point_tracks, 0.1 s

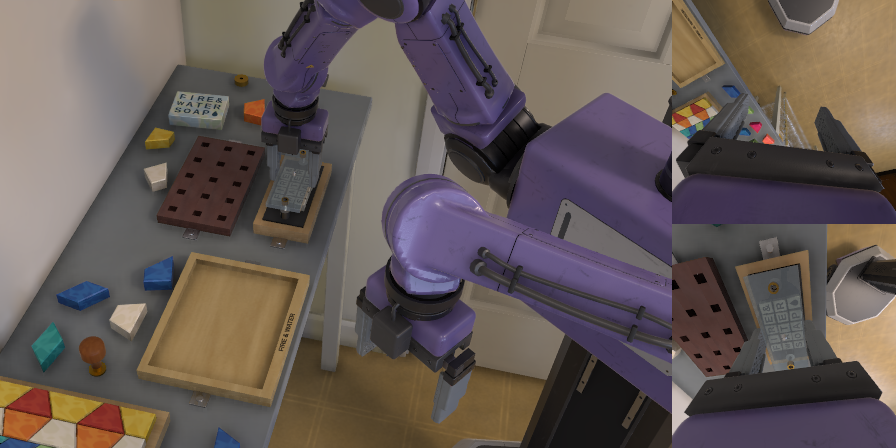R -67 -82 1350, -5 70 71, 98 18 -12, 54. L 70 148 833, -5 70 71, 68 55 -49, 94. Camera 973, 5 -70 -71
0: (294.3, 113.2, 1.265)
1: (271.2, 168.2, 1.355)
2: (315.7, 176.2, 1.346)
10: (419.9, 294.7, 0.748)
11: (447.8, 408.8, 0.805)
12: (365.5, 336.6, 0.861)

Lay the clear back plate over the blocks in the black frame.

0: (294.7, 117.8, 1.271)
1: (274.6, 172.8, 1.360)
2: (313.0, 179.8, 1.352)
10: (419.9, 294.8, 0.748)
11: (447.8, 408.9, 0.805)
12: (365.4, 336.6, 0.861)
